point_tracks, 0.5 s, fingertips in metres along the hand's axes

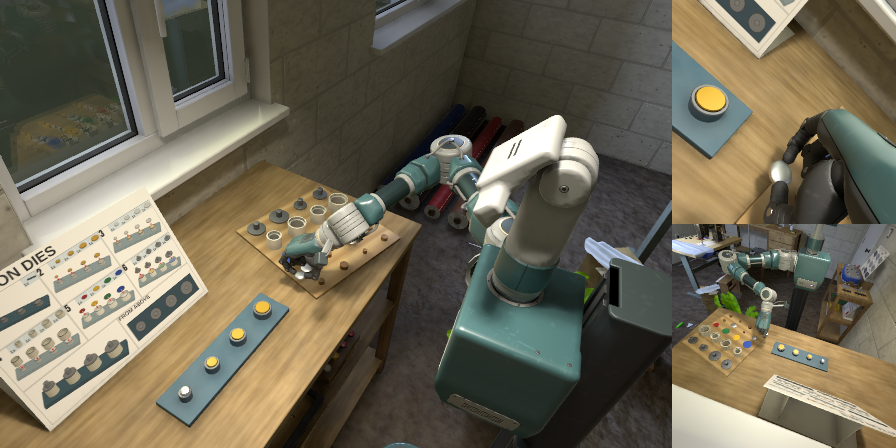R -87 127 1118, -6 76 64, -92 -29 25, 11, tips 18 29 107, 18 64 109, 7 45 62, -10 42 56, -22 42 51. Base. Camera 889, 6 -76 -65
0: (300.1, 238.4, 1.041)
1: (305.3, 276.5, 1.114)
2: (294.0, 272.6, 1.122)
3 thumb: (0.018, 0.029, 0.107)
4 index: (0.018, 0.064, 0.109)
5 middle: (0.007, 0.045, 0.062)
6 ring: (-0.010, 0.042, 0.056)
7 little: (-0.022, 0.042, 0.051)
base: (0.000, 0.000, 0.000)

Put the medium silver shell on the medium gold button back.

0: (259.6, 268.9, 0.960)
1: (266.1, 306.7, 1.036)
2: (257.8, 304.8, 1.038)
3 thumb: (0.018, 0.033, 0.104)
4 index: (0.019, 0.056, 0.106)
6 ring: (-0.011, 0.042, 0.057)
